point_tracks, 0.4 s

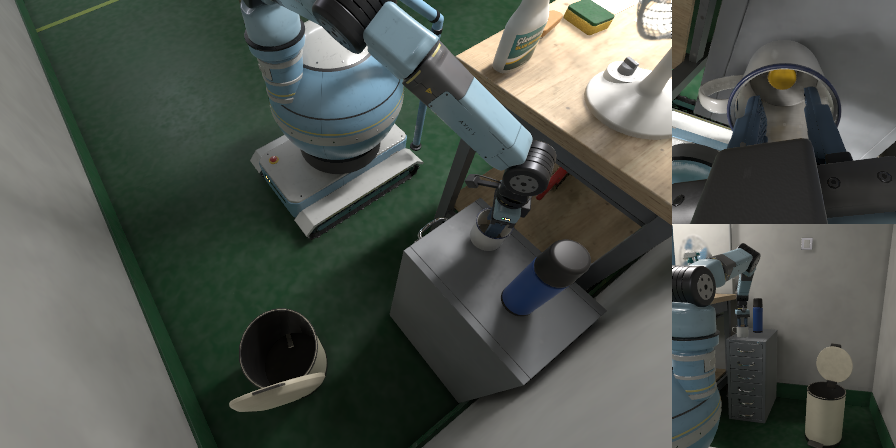R 390 2 896, 7 49 87, -31 84 -45, 36. Camera 1494, -7 -49 -87
0: (509.4, 196.9, 0.791)
1: (493.6, 214.4, 0.908)
2: (491.0, 233.3, 0.883)

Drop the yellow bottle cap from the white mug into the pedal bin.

0: (503.4, 206.4, 0.827)
1: (489.0, 222.4, 0.944)
2: (486.5, 240.7, 0.918)
